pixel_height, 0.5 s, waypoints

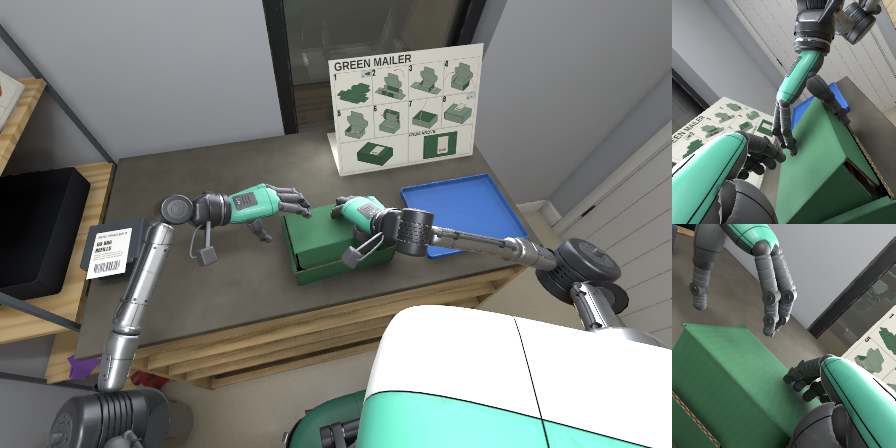R 33 579 355, -12 98 13, -53 -18 83, 90, tips 16 -3 125, 21 101 125, 4 101 125, -12 95 122, -28 95 107. L -102 552 358, 38 91 16, -82 41 -39, 87, tips 15 5 124, 21 -98 125, 4 -98 126, -12 -99 122, -27 -95 107. Base. Camera 679, 1 84 55, 100 -1 0

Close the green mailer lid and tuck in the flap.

R358227135499499499489t499504501i500493501m500496500r500499500l500500500 L296261126497488497501t500501500i501500499m500500500l499497498 B500500500
